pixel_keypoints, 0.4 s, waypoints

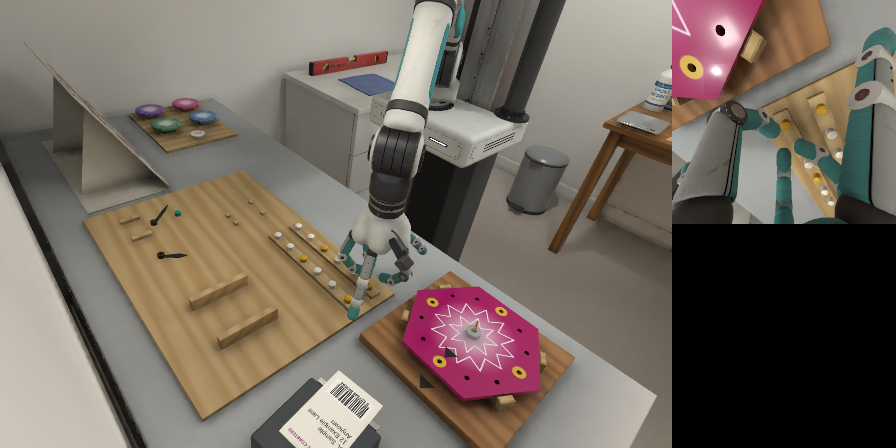R 70 94 754, -8 80 60, -76 -44 48, 24, tips 0 -20 133, 111 -36 131, 12 16 133, -12 16 133, -113 -36 129. Base. Camera 1378, 8 -79 -60

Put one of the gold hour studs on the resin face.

R541520534542603530522582533t500500500i502499498m500500500r500500500l500500501 B500500500
